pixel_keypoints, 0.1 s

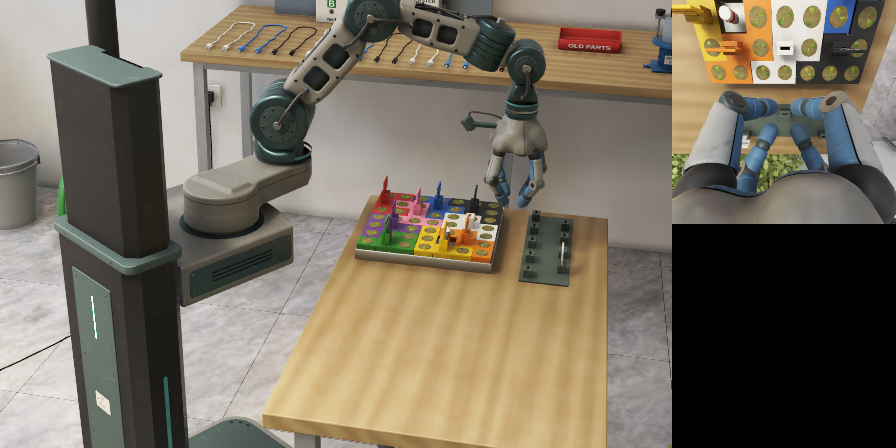R 339 -57 2046, -1 90 43, 85 -22 48, 30, tips 0 -24 157, 24 0 157, 0 25 157, -24 0 157. Base. Camera 1740, 1 -90 -43

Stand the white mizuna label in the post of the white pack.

R701388483687481484704473482t500500500i500500500m500500500r499500500 B500500500
